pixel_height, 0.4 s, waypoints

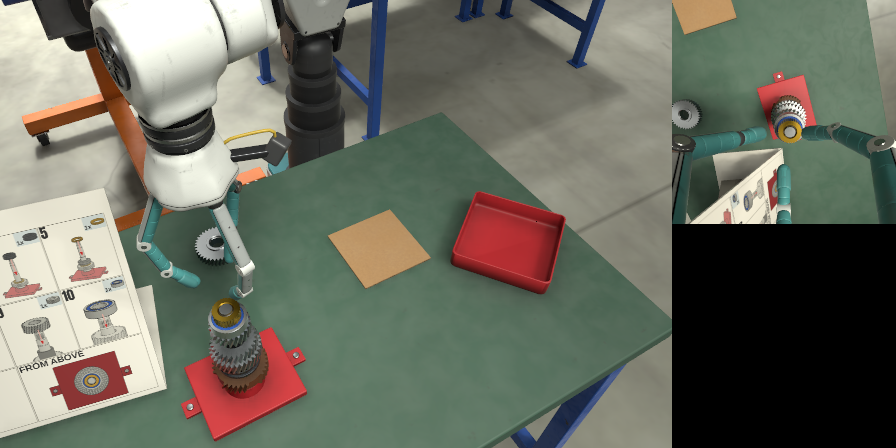R -135 517 387, 0 100 0, -29 1 -96, 44, tips 0 -28 200, 25 14 200, -24 14 200. Base. Camera 765, 0 75 67, 100 1 0

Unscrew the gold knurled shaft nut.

R223296212500600501499t500500500i500500500m500500500 B500500500
